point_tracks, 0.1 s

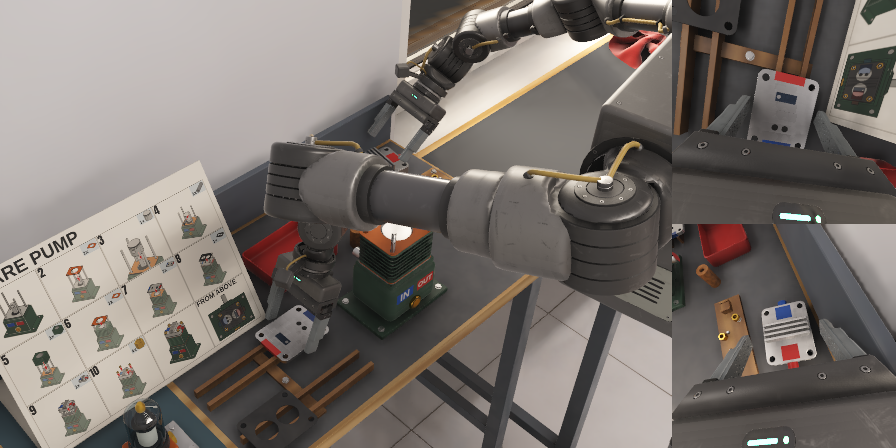R 110 -167 1758, -59 79 18, -57 -56 61, 94. L -75 175 1434, -28 86 44, -69 -49 54, 90. Camera 1128, 0 -74 -67
0: (423.8, 94.4, 1.737)
1: (405.5, 156.2, 1.724)
2: (371.9, 128.3, 1.793)
10: (309.3, 267.8, 1.382)
11: (269.5, 309.6, 1.463)
12: (312.5, 346.2, 1.404)

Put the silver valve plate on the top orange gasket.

0: (423.7, 94.4, 1.737)
1: (405.4, 156.2, 1.724)
2: (371.8, 128.4, 1.793)
10: (309.3, 267.9, 1.382)
11: (272.1, 311.9, 1.460)
12: (309.7, 343.9, 1.408)
